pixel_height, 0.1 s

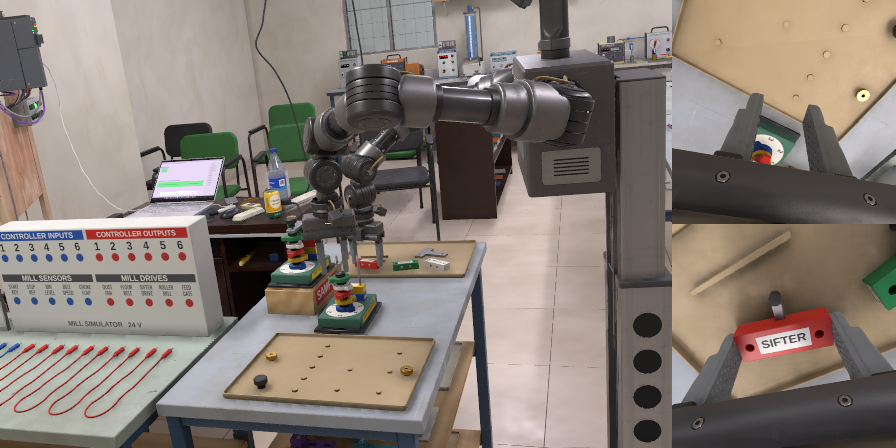R 11 715 2067, 0 100 0, 85 0 -53, 75. L -64 519 1484, 0 100 0, -100 0 1, 36. Base. Camera 746, -3 27 96, 99 12 0

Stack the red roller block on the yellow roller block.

R365253061500520500483 L334266227
